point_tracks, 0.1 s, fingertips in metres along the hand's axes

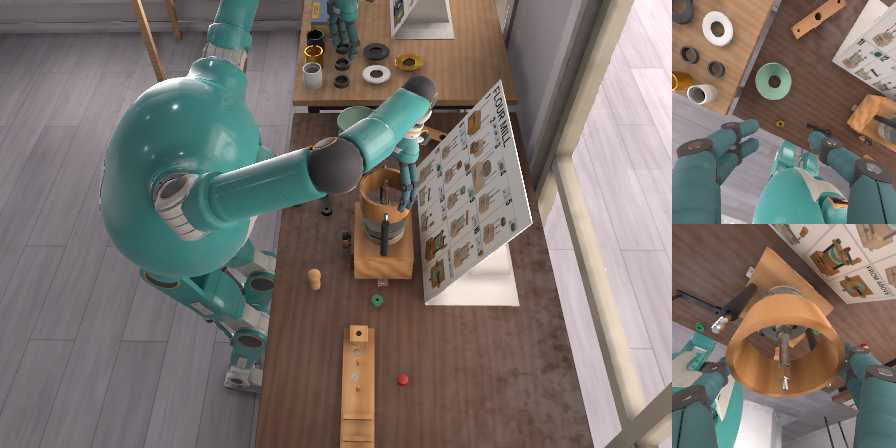R 112 -82 1306, -23 75 62, 62 60 -50, 110, tips 0 -63 147, 12 64 148, -12 64 148. L 24 -443 1462, 4 62 78, 40 71 -58, 54, tips 0 36 145, 12 -35 146, -12 -35 147. Base. Camera 1221, -3 -62 -79
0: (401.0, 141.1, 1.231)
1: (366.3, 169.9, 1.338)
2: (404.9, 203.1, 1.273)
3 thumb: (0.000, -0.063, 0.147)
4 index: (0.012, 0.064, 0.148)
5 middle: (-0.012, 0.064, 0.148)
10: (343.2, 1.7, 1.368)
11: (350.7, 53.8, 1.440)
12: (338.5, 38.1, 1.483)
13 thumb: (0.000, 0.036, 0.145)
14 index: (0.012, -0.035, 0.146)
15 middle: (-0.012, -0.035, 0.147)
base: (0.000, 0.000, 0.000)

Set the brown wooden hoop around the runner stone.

0: (400.9, 150.0, 1.252)
1: (368.8, 179.4, 1.355)
2: (402.4, 208.7, 1.298)
3 thumb: (0.000, -0.038, 0.149)
4 index: (0.012, 0.043, 0.151)
5 middle: (-0.012, 0.043, 0.151)
10: (343.3, 1.7, 1.368)
11: (350.8, 53.7, 1.440)
12: (338.6, 38.0, 1.484)
13 thumb: (0.000, 0.037, 0.146)
